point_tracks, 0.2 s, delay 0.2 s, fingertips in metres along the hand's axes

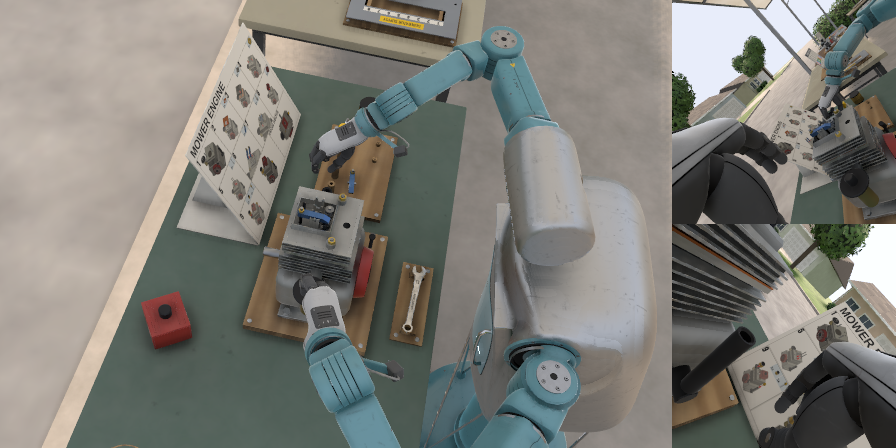R -26 -122 1646, -31 53 79, -90 9 -42, 9, tips 15 30 124, 15 64 125, 7 43 74. L -29 151 1176, -16 27 95, 19 95 -24, 82, tips 15 2 125, 21 -96 126, 4 -96 125. Base. Camera 2169, 9 -58 -81
0: (340.5, 133.7, 1.551)
1: (329.4, 167.1, 1.652)
2: (317.3, 168.0, 1.640)
3 thumb: (0.015, 0.030, 0.124)
4 index: (0.015, 0.064, 0.125)
5 middle: (0.007, 0.043, 0.074)
10: (328.2, 306.3, 1.063)
11: (322.5, 351.3, 1.164)
12: (310.6, 287.4, 1.189)
13 thumb: (0.015, 0.002, 0.125)
14 index: (0.021, -0.096, 0.126)
15 middle: (0.004, -0.096, 0.125)
base: (0.000, 0.000, 0.000)

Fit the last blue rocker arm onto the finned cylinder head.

0: (354.6, 137.1, 1.631)
1: (352.3, 171.6, 1.730)
2: (340.0, 170.6, 1.727)
5 middle: (0.006, 0.044, 0.074)
10: (328.3, 306.3, 1.063)
11: (322.5, 351.4, 1.164)
12: (310.6, 287.4, 1.189)
